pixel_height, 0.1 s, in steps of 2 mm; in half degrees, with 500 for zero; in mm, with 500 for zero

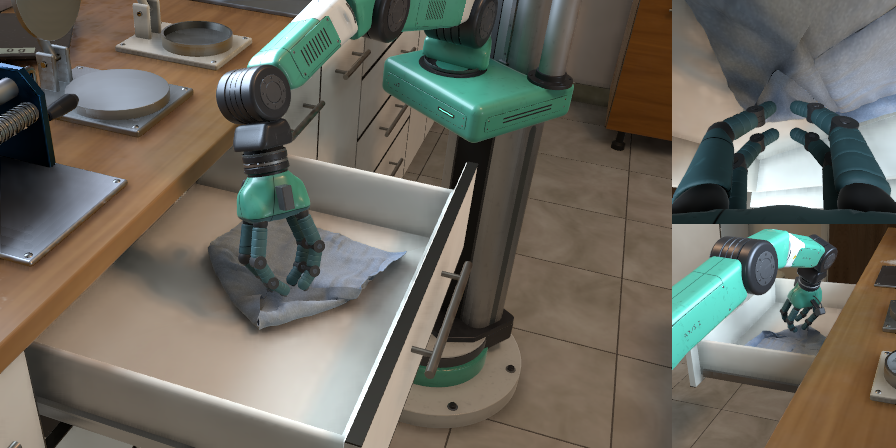R -31 651 846, 21 91 -37, 87 0 50, 15, tips 19 -16 147, 18 15 147, -18 15 147, -18 -14 147. Camera 1433, 3 55 84, 100 -5 0

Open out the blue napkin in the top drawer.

R285283388499500500501t500499500i500500500m500501500r500499500
